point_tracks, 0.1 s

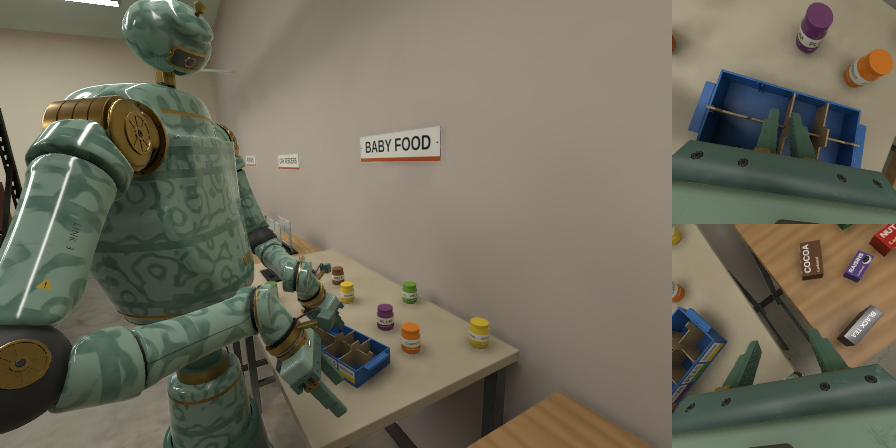R 2 298 561, 62 76 20, 5 23 -97, 64. L 1 269 863, 44 70 56, 72 9 -68, 15. Base. Camera 1388, -5 -98 -21
0: (292.3, 344.9, 0.536)
1: (334.9, 374.3, 0.602)
2: (337.2, 409.7, 0.520)
10: (314.5, 296.5, 0.795)
11: (340.3, 323.4, 0.851)
12: (330.9, 319.5, 0.875)
base: (0.000, 0.000, 0.000)

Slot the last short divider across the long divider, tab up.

0: (292.2, 344.6, 0.537)
1: (334.7, 374.0, 0.603)
2: (337.0, 409.3, 0.521)
10: (314.2, 286.7, 0.831)
11: (337.9, 312.1, 0.892)
12: (325.8, 308.9, 0.916)
